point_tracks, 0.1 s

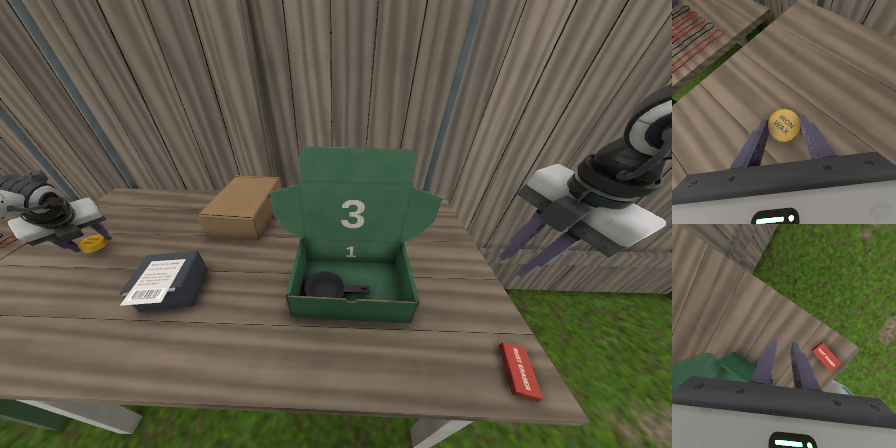R 333 69 411, 1 66 75, 39 69 -61, 26. L -684 48 626, -42 39 82, 68 -45 57, 56. Base. Camera 472, 0 -78 -62
0: (567.4, 215.8, 0.321)
1: (505.9, 250.8, 0.425)
2: (528.1, 270.8, 0.397)
10: (66.0, 223.2, 0.528)
11: (107.4, 233.5, 0.648)
12: (71.7, 247.1, 0.604)
base: (0.000, 0.000, 0.000)

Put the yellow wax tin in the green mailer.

0: (568.1, 216.0, 0.320)
1: (506.3, 250.9, 0.425)
2: (528.5, 270.9, 0.397)
10: (52.7, 207.6, 0.494)
11: (95.5, 222.8, 0.610)
12: (65.8, 233.0, 0.576)
